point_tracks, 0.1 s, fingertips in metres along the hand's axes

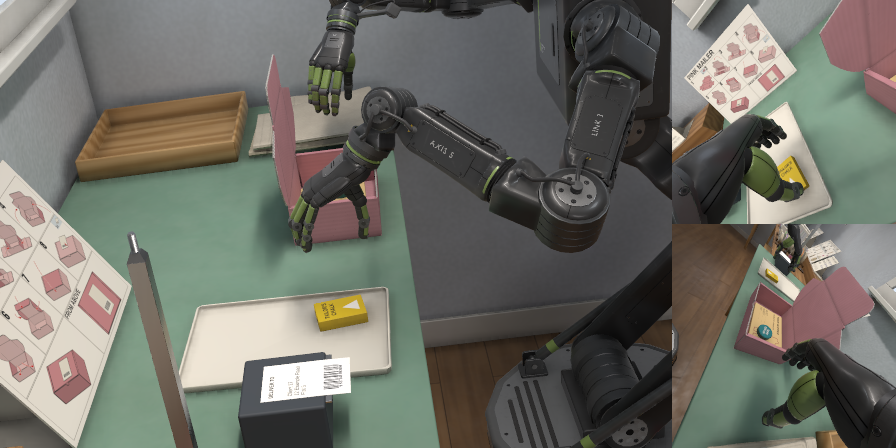R 8 -247 1974, 2 90 43, -34 41 -85, 83, tips 15 -2 125, 21 96 126, 4 95 125, -13 96 122, -27 96 106. L -2 16 1504, 13 88 45, 99 -12 -4, 71, tips 15 -4 124, 21 -90 125, 4 -90 126, -13 -90 122, -27 -91 108. Base. Camera 1598, -14 -88 -46
0: (337.6, 41.7, 1.923)
1: (347.3, 92.6, 2.018)
2: (330.4, 108.2, 1.931)
3 thumb: (0.015, -0.002, 0.125)
4 index: (0.021, 0.096, 0.126)
5 middle: (0.004, 0.095, 0.125)
6 ring: (-0.013, 0.096, 0.122)
7 little: (-0.027, 0.096, 0.106)
10: (323.3, 162.1, 1.450)
11: (363.1, 229.8, 1.502)
12: (304.5, 237.1, 1.506)
13 thumb: (0.015, -0.004, 0.124)
14 index: (0.021, -0.090, 0.125)
15 middle: (0.004, -0.090, 0.126)
16 ring: (-0.013, -0.090, 0.122)
17 little: (-0.027, -0.091, 0.108)
base: (0.000, 0.000, 0.000)

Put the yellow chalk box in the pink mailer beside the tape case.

0: (337.6, 41.7, 1.923)
1: (347.3, 92.6, 2.018)
2: (330.3, 108.2, 1.931)
3 thumb: (0.015, -0.003, 0.125)
5 middle: (0.004, 0.094, 0.125)
10: (321.7, 178.2, 1.408)
11: (362.1, 245.8, 1.464)
12: (302.4, 256.9, 1.457)
16 ring: (-0.012, -0.089, 0.122)
17 little: (-0.027, -0.092, 0.108)
